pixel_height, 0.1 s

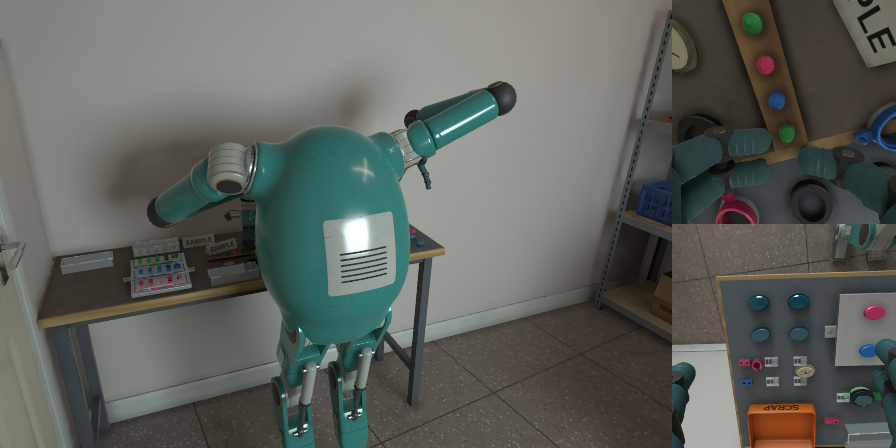R 267 501 1578, 1 100 1, -92 1 -40, 126, tips 0 -75 146, 12 74 147, -12 74 147. L -285 693 1482, -1 100 0, -5 0 100, 17, tips 0 17 129, 12 -17 130, -12 -17 131. Base. Camera 722, 1 38 93, 100 -1 0

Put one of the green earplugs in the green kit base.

R409187221i500500500m500500500 L250247024501499500499t500501500i500500500m500500500 B500500500
